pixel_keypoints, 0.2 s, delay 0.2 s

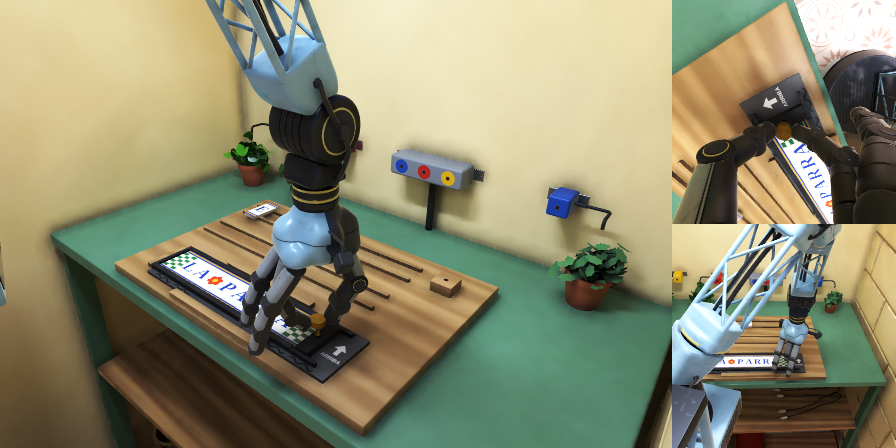R -27 130 708, -1 89 45, -94 15 -31, 19, tips 0 -23 175, 30 95 176, 0 20 177, -30 96 176. Camera 1330, 1 -89 -45

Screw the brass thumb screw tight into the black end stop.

R479510491488619489473623495t500507497i500500500m500489497r500500500
